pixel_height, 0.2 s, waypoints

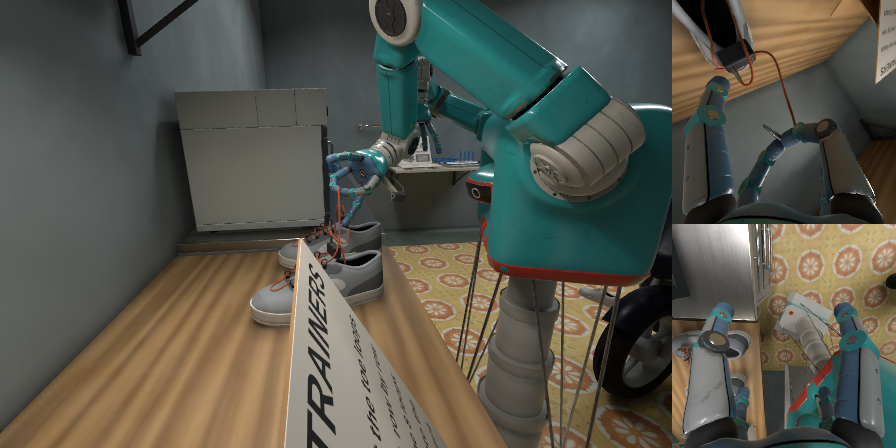R 229 89 982, -1 100 -2, 78 -1 -63, 126, tips 0 -73 123, 73 0 123, 0 73 123, -73 0 123. L 2 135 616, -65 41 -64, 74 16 -65, 0, tips 0 5 111, 76 0 121, 0 -7 111, -76 0 122. Base. Camera 364, -1 30 95, 100 3 0

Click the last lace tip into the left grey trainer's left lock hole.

R414148275t500500500i500500500m500500500r501500500 L341202209466543517500t500484484i500500500m500525474r499500500 B501500500
